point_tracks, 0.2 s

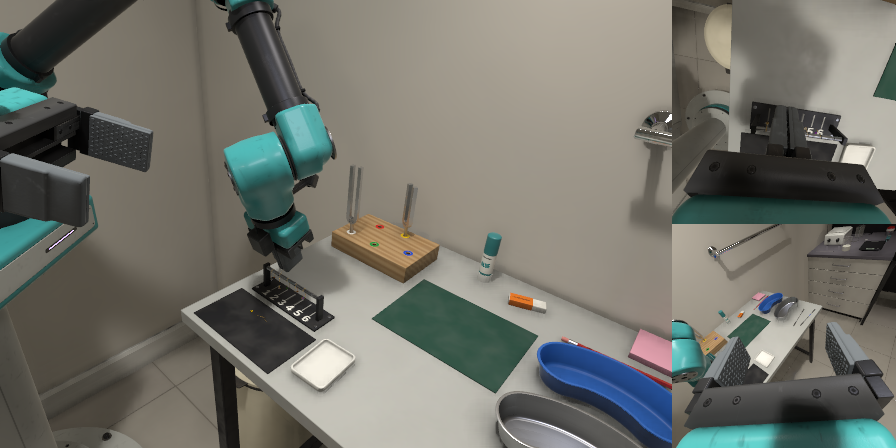R -180 -43 354, 96 28 9, -6 47 -88, 94. L -78 58 754, 17 71 68, 75 36 -56, 1. Camera 480, 6 -88 -47
0: (-51.4, 122.9, 0.343)
1: (138.1, 145.3, 0.404)
2: (63.3, 199.3, 0.304)
10: (269.5, 204.4, 0.672)
11: (292.9, 260.0, 0.748)
12: (284.4, 255.1, 0.760)

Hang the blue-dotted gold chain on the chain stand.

0: (-51.1, 122.8, 0.344)
1: (138.3, 145.3, 0.404)
2: (63.6, 199.3, 0.304)
10: (271.6, 209.0, 0.679)
11: (295.5, 264.1, 0.754)
12: (285.3, 258.2, 0.768)
